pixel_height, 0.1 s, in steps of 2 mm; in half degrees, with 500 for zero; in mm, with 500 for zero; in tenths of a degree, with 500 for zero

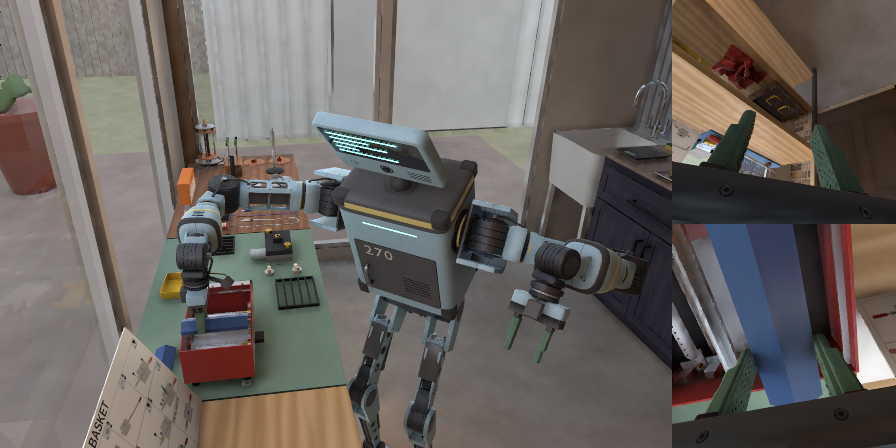R -368 872 1151, 0 100 0, 15 0 -99, 55. L 402 752 889, -34 87 -37, 73 0 -68, 54. Base. Camera 1840, 0 45 90, 100 0 0

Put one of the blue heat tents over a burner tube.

R202322483500500500490 L522349544 B500500500
